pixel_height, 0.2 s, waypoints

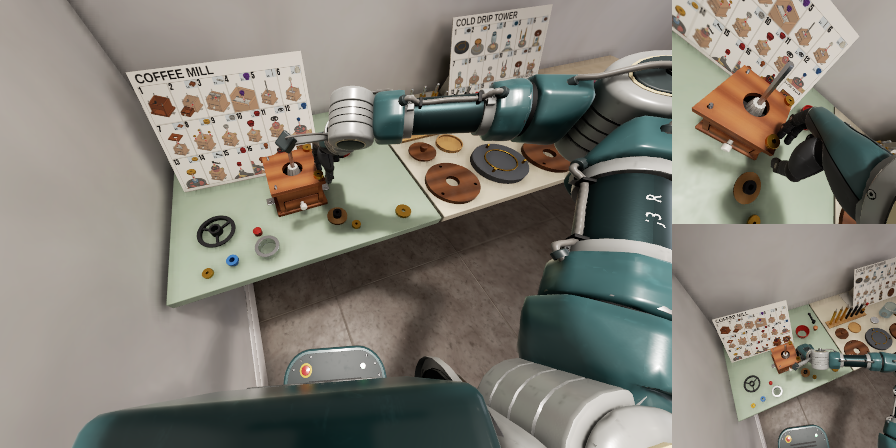R -26 393 405, 0 100 0, -33 0 95, 30, tips 15 25 125, 24 71 126, 6 69 126, -10 41 66, -21 39 59. Base. Camera 514, 0 84 54, 100 0 0

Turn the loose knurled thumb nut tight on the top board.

R316168120500500500498t500500500i499498500m500499500r500500499l500500500 B500500500
